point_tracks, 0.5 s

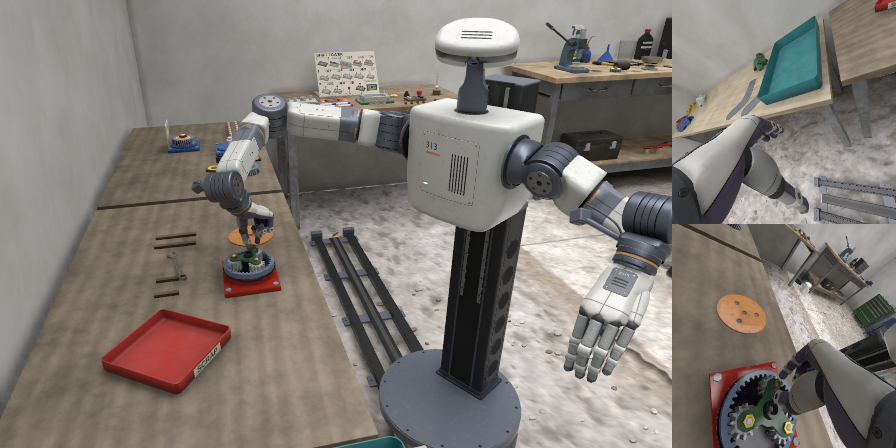R -217 46 1324, 0 90 44, 49 -38 78, 7, tips 15 31 125, 15 63 126, 6 43 74, -10 40 66, -22 39 60. L 395 192 784, 1 90 44, 72 -31 62, 96, tips 15 12 123, 21 -106 124, 4 -106 125, -13 -107 122, -28 -104 102. Base. Camera 705, -1 -90 -44
0: (248.9, 198.6, 1.271)
1: (249.2, 242.8, 1.313)
2: (255.6, 238.5, 1.335)
3: (0.015, 0.031, 0.125)
4: (0.015, 0.063, 0.126)
5: (0.006, 0.043, 0.074)
6: (-0.010, 0.040, 0.066)
7: (-0.022, 0.039, 0.060)
10: (606.3, 281.2, 0.732)
11: (603.5, 330.5, 0.820)
12: (572.7, 364.7, 0.748)
13: (0.015, 0.012, 0.123)
14: (0.021, -0.106, 0.124)
15: (0.004, -0.106, 0.125)
16: (-0.013, -0.107, 0.122)
17: (-0.028, -0.104, 0.102)
base: (0.000, 0.000, 0.000)

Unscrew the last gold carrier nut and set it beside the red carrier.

0: (248.9, 200.9, 1.275)
1: (247.3, 242.9, 1.327)
2: (257.8, 242.6, 1.328)
4: (0.016, 0.064, 0.126)
5: (0.006, 0.043, 0.073)
10: (606.4, 281.1, 0.732)
11: (603.6, 330.4, 0.820)
12: (572.8, 364.6, 0.748)
